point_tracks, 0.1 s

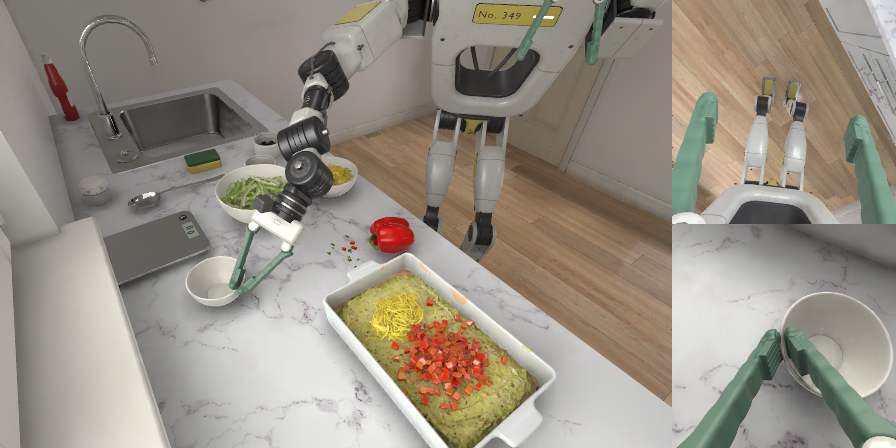R -181 118 736, -52 85 -6, -84 -51 18, 2. L 459 -351 812, -1 77 64, -98 -12 14, 124. Camera 612, 1 -77 -64
0: (273.2, 231.2, 0.743)
1: (244.2, 288.3, 0.734)
2: (234.8, 282.0, 0.738)
10: (577.9, -11.6, 0.735)
11: (518.6, 52.7, 0.822)
12: (591.8, 57.0, 0.802)

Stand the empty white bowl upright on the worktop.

0: (273.5, 232.1, 0.743)
1: (248.7, 291.9, 0.733)
2: (230.9, 279.9, 0.741)
10: (577.7, -11.6, 0.735)
11: (518.4, 52.7, 0.822)
12: (591.6, 57.0, 0.801)
